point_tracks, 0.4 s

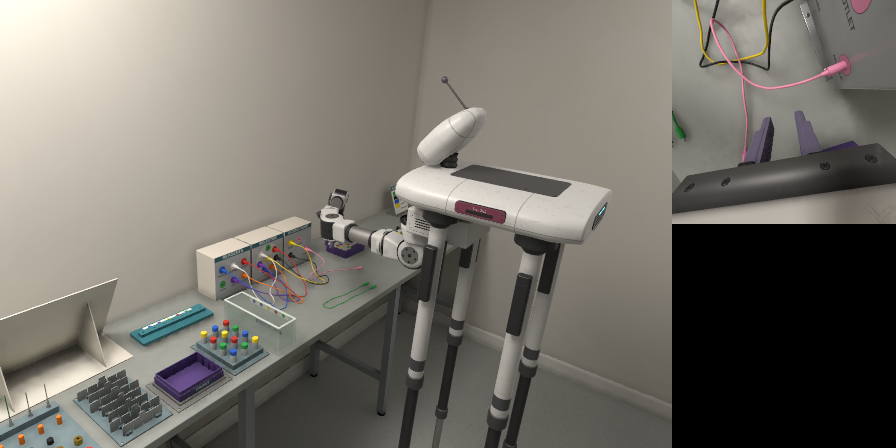R -32 92 2194, -22 96 19, -67 -29 68, 29. Base. Camera 966, 6 -93 -35
0: (333.9, 218.0, 2.171)
1: (331.6, 244.9, 2.178)
2: (324.5, 241.5, 2.211)
base: (0.000, 0.000, 0.000)

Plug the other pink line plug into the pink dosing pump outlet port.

0: (338.3, 218.3, 2.173)
1: (341.9, 244.7, 2.189)
2: (331.1, 243.9, 2.189)
